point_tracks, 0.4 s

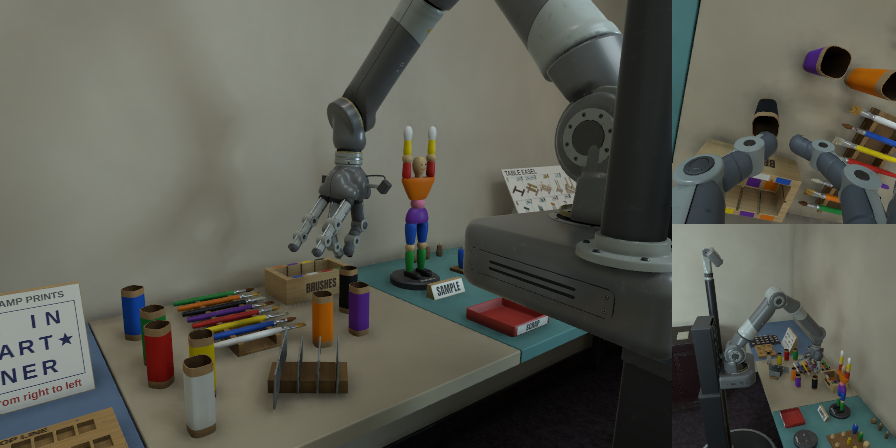R 16 51 1023, -5 99 13, -61 7 -79, 11, tips 0 -19 176, 30 125 157, 0 16 178, -30 125 157. Base. Camera 403, 0 -98 -20
0: (345.8, 190.8, 1.007)
1: (346.9, 245.7, 1.035)
2: (338.2, 247.3, 1.010)
3: (0.000, -0.019, 0.176)
4: (0.030, 0.125, 0.157)
5: (0.000, 0.016, 0.178)
6: (-0.030, 0.125, 0.157)
base: (0.000, 0.000, 0.000)

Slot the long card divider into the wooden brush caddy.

0: (345.2, 196.0, 1.008)
1: (346.4, 250.7, 1.037)
2: (337.5, 252.4, 1.012)
4: (0.030, 0.126, 0.157)
6: (-0.030, 0.126, 0.157)
